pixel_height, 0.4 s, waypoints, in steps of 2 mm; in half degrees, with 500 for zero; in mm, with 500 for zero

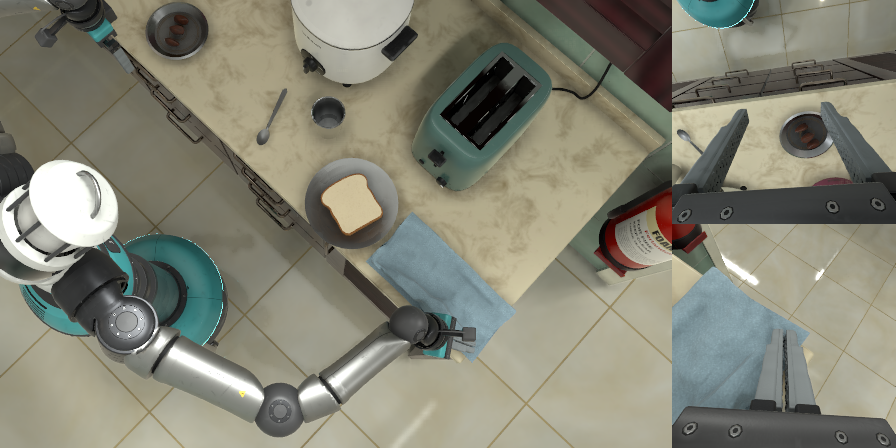R 280 1370 26, 62 77 -15, -22 -1 -98, 2. L -427 1199 587, 0 100 0, -69 0 72, 80. Camera 2188, 1 98 20, 100 -1 0

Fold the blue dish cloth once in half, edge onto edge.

R470348415500500500498 L112051494
